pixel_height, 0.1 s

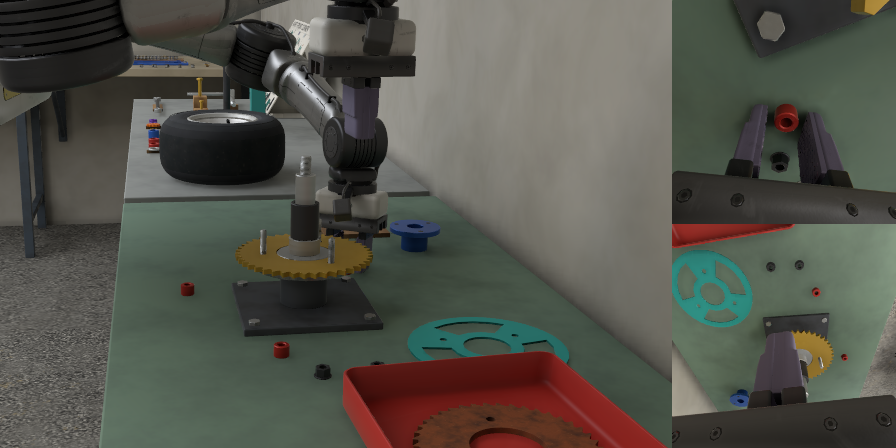R 27 146 907, 0 100 0, -95 0 -30, 0. L 29 403 1257, -2 100 -6, -95 0 33, 30. Base. Camera 418, 1 27 96, 100 -3 0

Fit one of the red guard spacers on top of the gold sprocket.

L348260016500500500478 B500500500
